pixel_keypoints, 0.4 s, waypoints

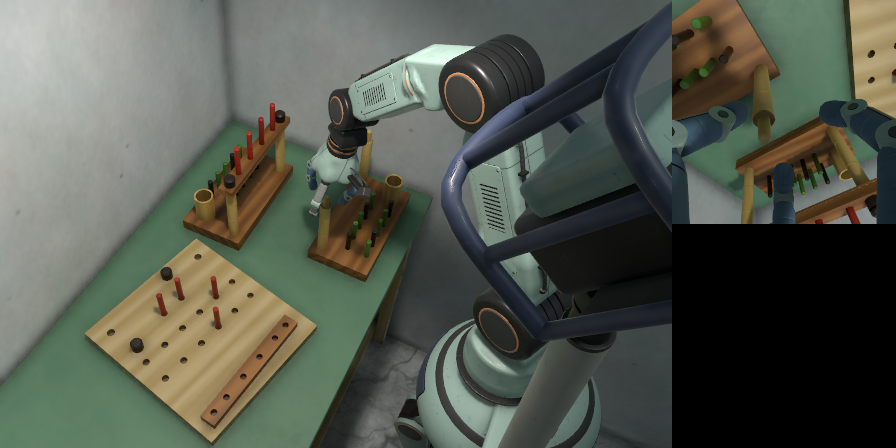R -24 -53 1294, -23 60 76, -97 -7 -24, 62, tips 0 -39 147, 34 20 147, -34 19 146. Camera 1207, 7 -62 -78

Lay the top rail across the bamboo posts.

R461503457475566453433549469t500500500i500500500m500500500
